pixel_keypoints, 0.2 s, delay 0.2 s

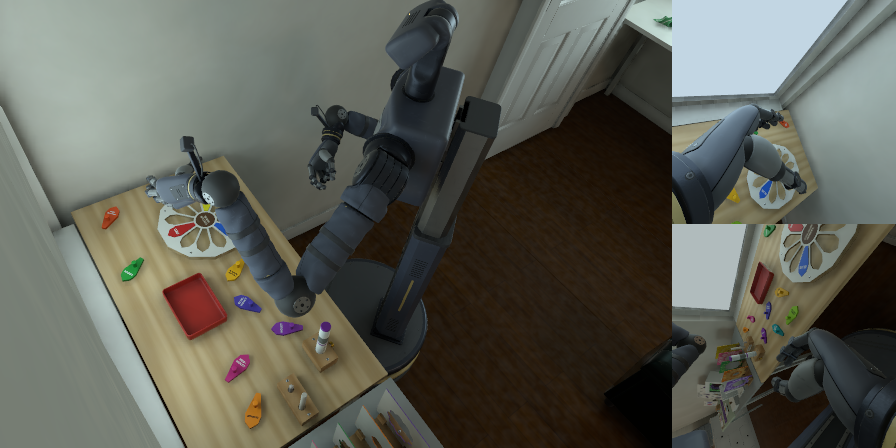R -28 -129 1500, 30 79 -53, -76 53 37, 25, tips 15 27 124, 23 67 125, 6 67 125, -10 40 66, -22 39 60. L -368 -121 1149, -22 -43 88, 91 -42 2, 96, tips 15 12 123, 21 -106 124, 4 -106 125, -13 -107 122, -28 -104 102. Base. Camera 1317, 12 -61 -78

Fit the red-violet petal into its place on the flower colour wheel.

R478391500496427499483442501t500500500i500500500m500499500r500500500l500500500 L335449499 B500500623
